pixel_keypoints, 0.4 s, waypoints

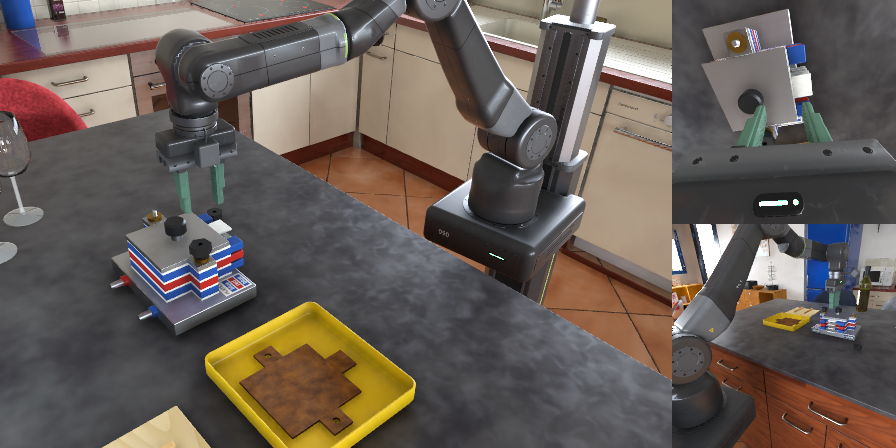R -214 -39 936, -4 85 53, 81 -29 52, 44. Base. Camera 628, 4 -85 -53

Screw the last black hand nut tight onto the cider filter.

R363323592359432578379410593 B500500500
